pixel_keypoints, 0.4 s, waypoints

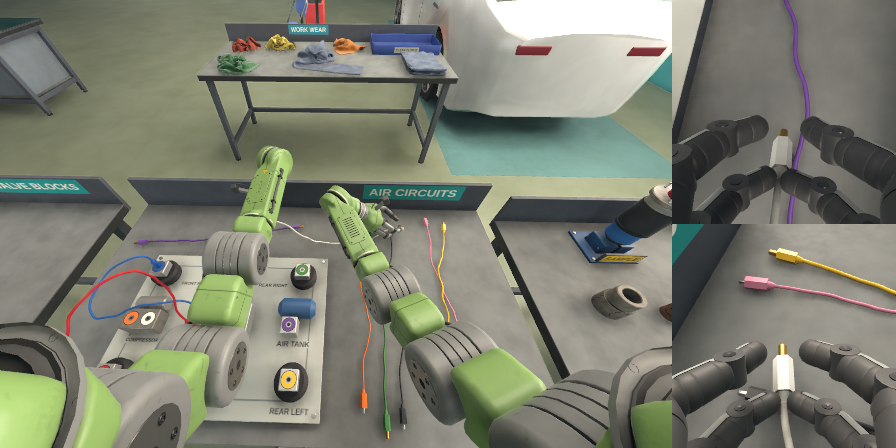R 196 7 838, 78 27 56, 18 76 -62, 19, tips 18 -18 147, 18 18 147, -18 9 146, -18 -10 147. L -280 -15 824, -46 60 65, -13 -77 62, 19, tips 18 17 147, 18 -18 147, -18 -12 147, -18 5 144. Base. Camera 713, 0 -63 -78

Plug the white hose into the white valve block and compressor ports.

R531470524549478538555493533t500500500i500500500m500489495r500511495 L426447514417479509416489517t500500500i500500500m500513494r500484492 B500500500
